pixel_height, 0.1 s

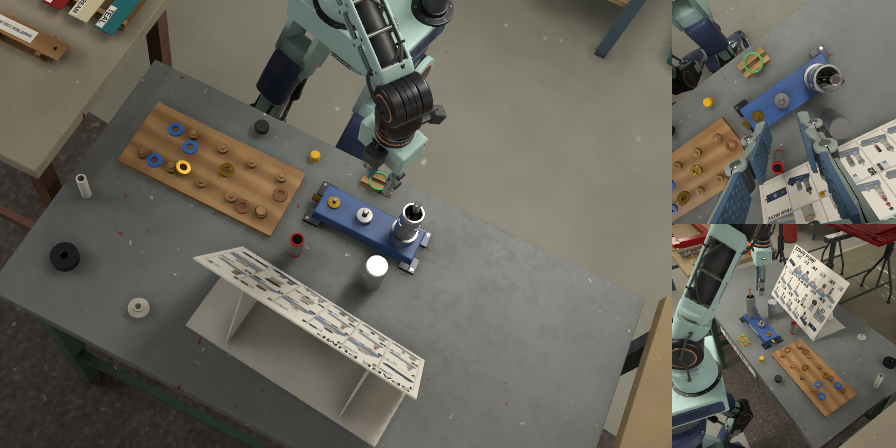R 238 1257 655, 6 100 6, 70 0 -71, 33. Base. Camera 1495, 11 91 40, 99 -12 0

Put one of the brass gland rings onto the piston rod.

R352167227499495501501 B500500500
